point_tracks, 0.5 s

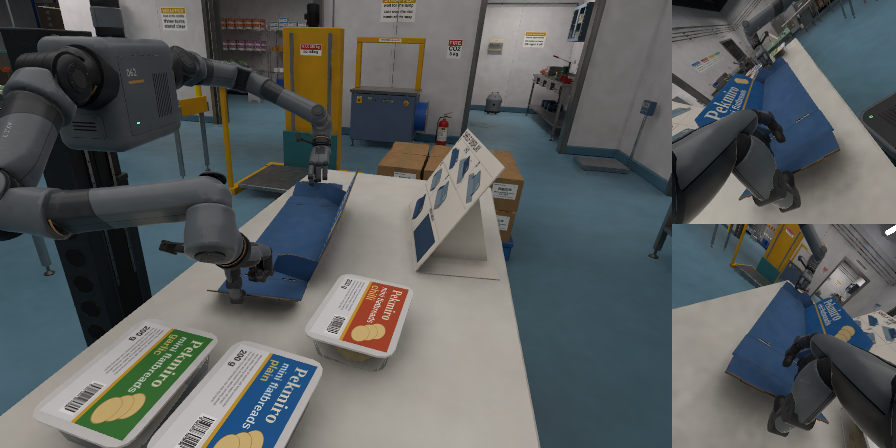R -170 127 763, 1 85 52, 29 -50 82, 27, tips 17 17 107, 27 77 109, 6 44 75, -13 40 66. L -70 -136 1346, -1 95 30, 2 -30 95, 27, tips 18 -17 107, 27 -77 109, 6 -44 75, -13 -41 67. Base. Camera 476, 3 -91 -42
0: (240.7, 236.5, 0.700)
1: (243.3, 295.0, 0.744)
2: (254.4, 279.9, 0.782)
3: (0.017, 0.017, 0.107)
4: (0.027, 0.077, 0.109)
5: (0.006, 0.044, 0.075)
6: (-0.013, 0.040, 0.066)
10: (314.7, 149.2, 1.311)
11: (315.4, 182.7, 1.369)
12: (314.4, 185.4, 1.324)
13: (0.018, -0.017, 0.107)
14: (0.027, -0.077, 0.109)
15: (0.006, -0.044, 0.075)
16: (-0.013, -0.041, 0.067)
base: (0.000, 0.000, 0.000)

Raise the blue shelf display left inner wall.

0: (242.4, 233.4, 0.706)
1: (244.8, 291.3, 0.751)
2: (255.9, 276.0, 0.790)
3: (0.018, 0.016, 0.107)
6: (-0.013, 0.040, 0.067)
10: (314.1, 149.4, 1.301)
11: (314.4, 183.3, 1.358)
12: (313.5, 185.9, 1.312)
13: (0.017, -0.016, 0.108)
15: (0.006, -0.044, 0.074)
